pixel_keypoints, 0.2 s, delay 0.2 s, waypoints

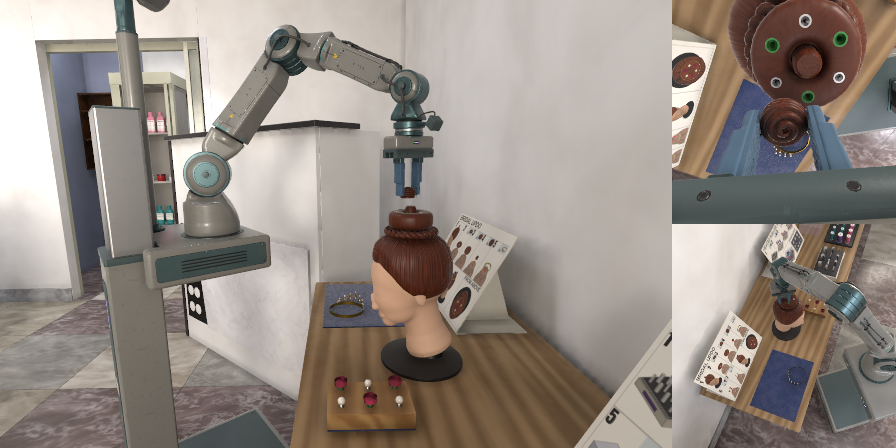R 166 -78 868, 2 98 19, -86 11 -50, 36. Camera 1183, -2 -98 -18

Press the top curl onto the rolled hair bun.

R574368450580450448566451455
